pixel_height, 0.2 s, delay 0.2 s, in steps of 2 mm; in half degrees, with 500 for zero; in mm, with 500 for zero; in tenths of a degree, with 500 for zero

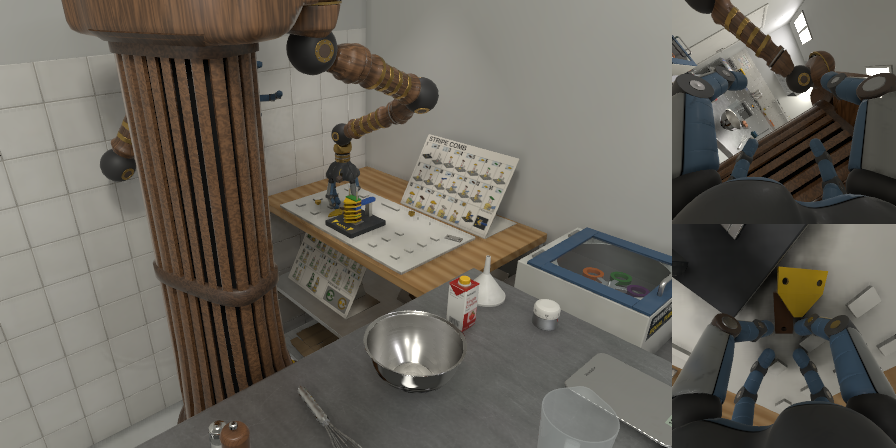R 11 821 1878, 0 100 0, -61 0 79, 48, tips 0 -34 179, 34 0 179, 0 34 179, -34 0 179. L -259 327 1670, 66 -30 -69, 3 -90 43, 138, tips 0 79 179, 78 0 179, 0 -79 179, -78 0 179. Base. Camera 1714, -1 44 90, 100 2 0

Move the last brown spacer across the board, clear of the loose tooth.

R343203445500500500491t500505500i494500499m500495499r506500499 L257089694500500500501t500500500i500500500m500500500r500500500 B500500500
